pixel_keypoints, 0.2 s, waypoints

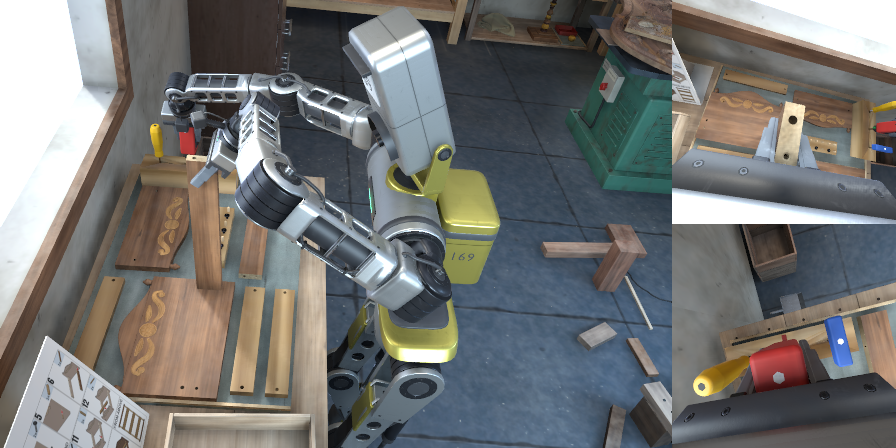R -417 -250 1695, -9 45 89, 99 10 5, 42. L -281 -97 1225, -66 54 52, 0 -70 71, 18. Base. Camera 1166, 11 -74 -67

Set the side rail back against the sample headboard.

R348328499344365500362368499 L397372513365421507364430517 B501500500
